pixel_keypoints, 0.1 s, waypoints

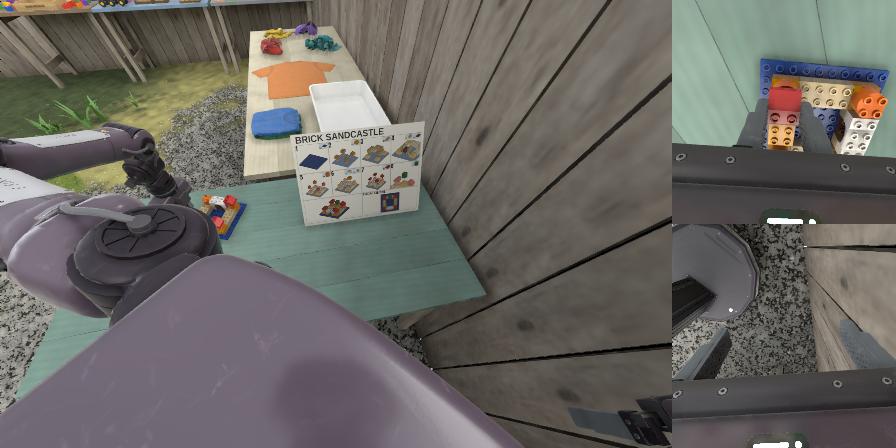R 373 241 288, 0 57 83, 100 -8 5, 110. L -484 -28 738, -1 56 83, 19 -81 55, 30. Base. Head 39 55. Camera 660, 0 -57 -82

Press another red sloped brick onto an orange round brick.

R897801504739786501832767502 L333451510356484497353492519 B500500500 E495500
